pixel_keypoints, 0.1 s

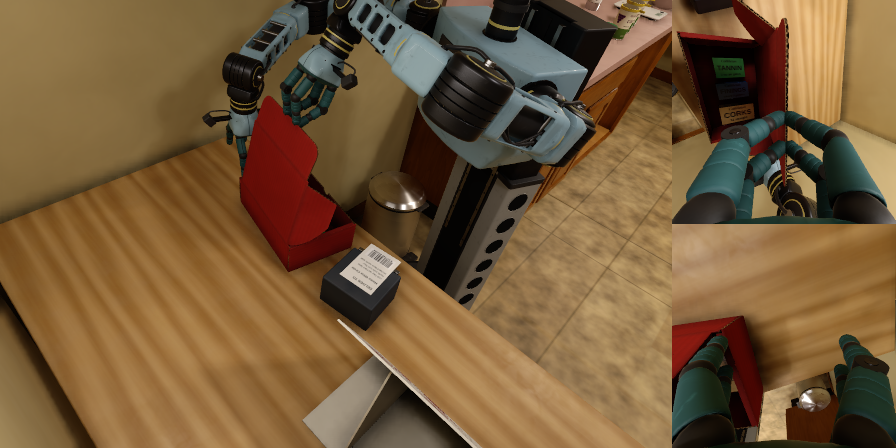R -226 -171 1094, -14 67 72, -41 -71 58, 112, tips 19 -66 131, 19 66 131, -19 67 131, -19 -68 131. L -77 -211 855, -53 76 38, -67 -10 -73, 0, tips 19 6 131, 19 -5 132, -19 -4 131, -19 7 131. Base. Camera 1541, 11 -71 -70

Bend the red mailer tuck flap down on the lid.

R408339503416426508401375504t500494497i500500500m500500500r500515505 L500264527459339514466344515t500493497i500510495m500508496r500491496 B500500500
